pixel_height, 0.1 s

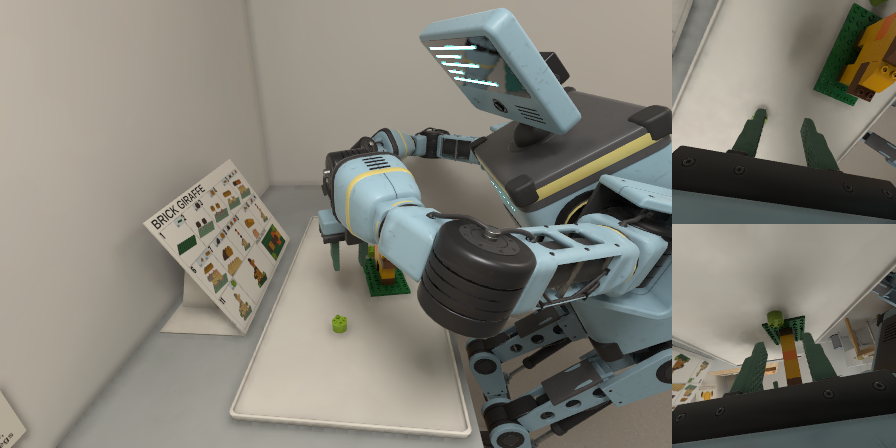R 87 432 949, 7 70 -71, 99 1 11, 44. L 10 393 625, -2 99 15, 97 -1 23, 44. Base. Camera 531, -2 44 90, 100 5 0

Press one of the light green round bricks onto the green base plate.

R371212099 L340288097503495501500 B500500500
